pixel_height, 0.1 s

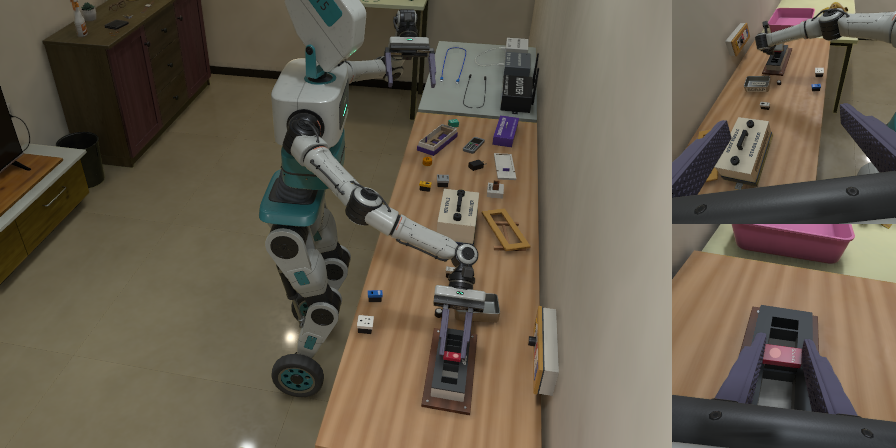R 276 1261 1172, -19 57 -80, -97 0 23, 42. L 230 889 1996, 2 51 -86, -100 -6 -6, 128. Base. Camera 1339, -1 59 81, 100 2 0

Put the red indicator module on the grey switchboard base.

R452353074500500500511 L411082450
